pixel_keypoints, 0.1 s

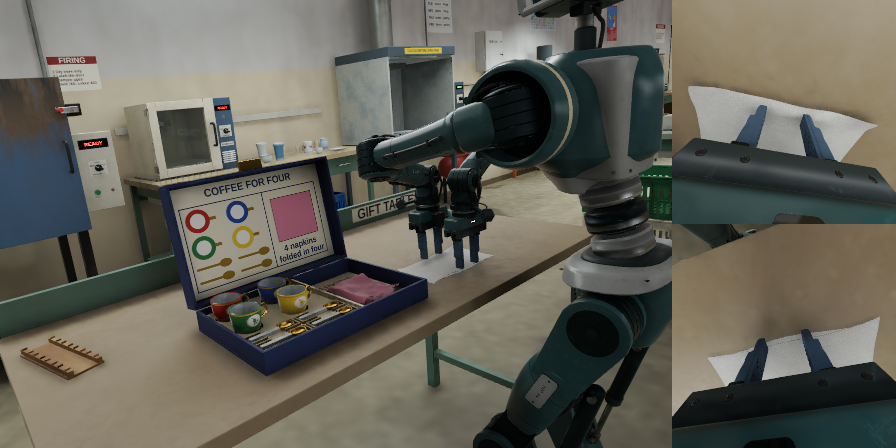R 338 94 1257, 11 97 22, -79 22 -57, 48. L 263 77 1347, 12 97 20, 78 -22 58, 48. Base. Camera 449, -10 -97 -24

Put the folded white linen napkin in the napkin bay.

R627490502637553502621563502 L590482502602540502585549502
